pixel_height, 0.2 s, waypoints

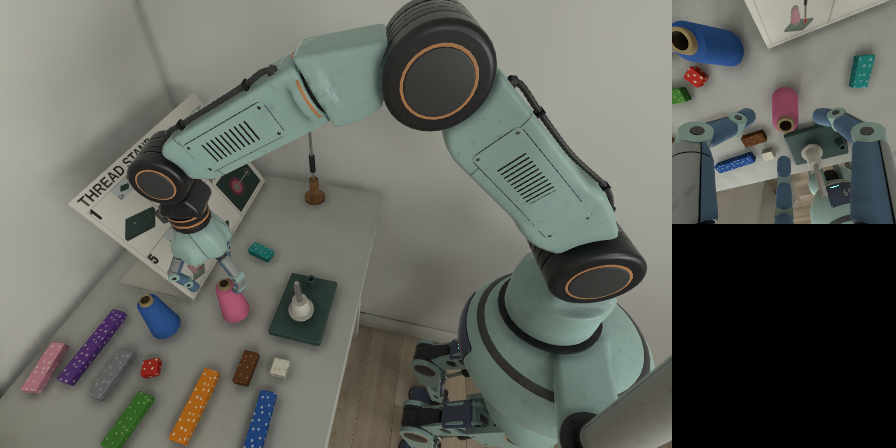R -222 529 361, 1 100 0, 89 -1 46, 74, tips 0 -45 147, 39 23 147, -39 23 147. Base. Camera 668, 0 73 68, 100 1 0

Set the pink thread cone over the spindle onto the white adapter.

R220277131499500499494t500505500i496497500m504497500 B500500500
